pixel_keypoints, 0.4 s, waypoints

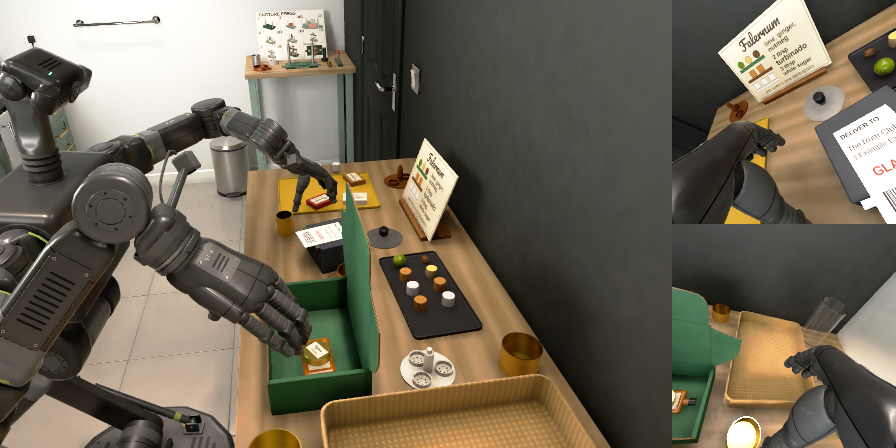R -96 119 618, 9 71 69, 96 12 -25, 96, tips 15 -12 123, 21 106 124, 4 106 125, -13 107 122, -28 104 102. L -55 -56 1318, 2 86 51, -89 25 -38, 94, tips 15 8 124, 21 -101 126, 4 -101 126, -13 -102 122, -28 -98 106. Base. Camera 731, -3 -86 -51

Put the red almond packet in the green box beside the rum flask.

R399545501 L481390618468454611497439614t500500500i500500500m500501500r500500500l499497498 B500500500
